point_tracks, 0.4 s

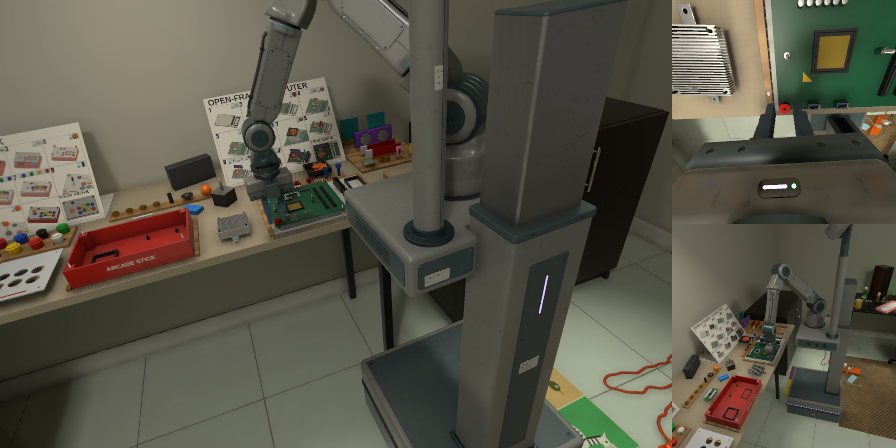R -154 -18 1012, 11 84 52, 92 -28 26, 25. Base. Camera 544, -11 -85 -52
0: (266.2, 173.9, 0.950)
1: (267.2, 218.5, 1.007)
2: (283.8, 213.7, 1.018)
base: (0.000, 0.000, 0.000)

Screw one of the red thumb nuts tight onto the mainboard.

0: (267.1, 174.0, 0.951)
1: (272.5, 220.7, 0.996)
2: (279.8, 211.9, 1.031)
